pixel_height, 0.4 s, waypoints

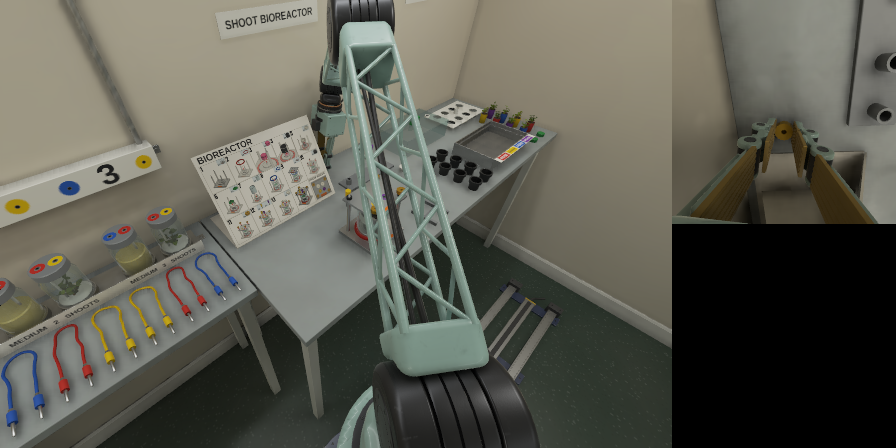R -56 708 1063, -13 99 -9, 53 0 -85, 25. Base. Camera 738, 0 69 72, 100 0 0

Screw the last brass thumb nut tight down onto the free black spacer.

R337156121500478500497 B500500500
